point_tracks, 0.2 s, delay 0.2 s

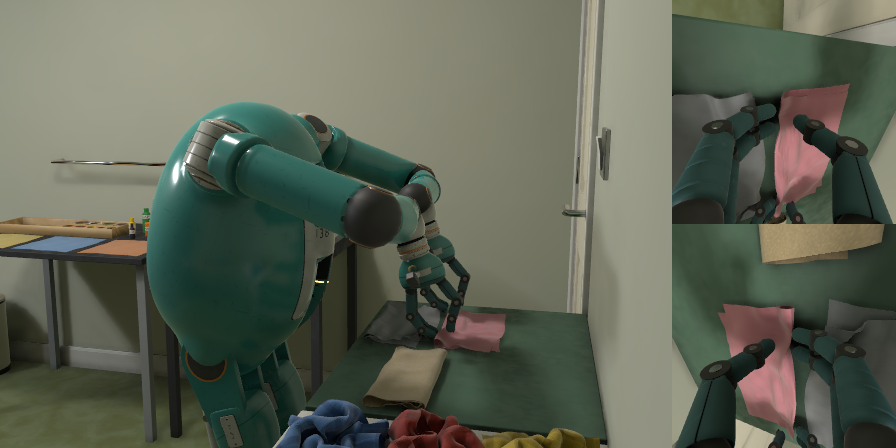R 202 200 1439, 33 94 6, -90 30 32, 19, tips 0 -19 145, 12 17 147, -12 17 146. L 248 167 1611, 34 94 7, 90 -30 -32, 19, tips 0 19 146, 12 -17 147, -12 -17 147. Base. Camera 1299, -1 -98 -17
0: (419.3, 268.0, 1.432)
1: (448.9, 323.7, 1.433)
2: (430.0, 328.7, 1.445)
3: (0.000, -0.019, 0.145)
4: (0.012, 0.017, 0.147)
5: (-0.012, 0.017, 0.146)
10: (431.3, 248.4, 1.602)
11: (458.1, 297.9, 1.605)
12: (441.2, 302.7, 1.617)
13: (0.000, 0.019, 0.146)
14: (0.012, -0.017, 0.147)
15: (-0.012, -0.017, 0.147)
base: (0.000, 0.000, 0.000)

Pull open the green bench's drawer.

0: (414.5, 266.5, 1.433)
1: (445.4, 321.7, 1.433)
2: (423.7, 327.5, 1.448)
3: (0.000, -0.021, 0.146)
4: (0.012, 0.020, 0.147)
5: (-0.012, 0.021, 0.147)
10: (427.4, 247.3, 1.604)
11: (455.5, 296.4, 1.605)
12: (436.0, 301.9, 1.619)
13: (0.000, 0.021, 0.145)
14: (0.012, -0.020, 0.146)
15: (-0.012, -0.021, 0.146)
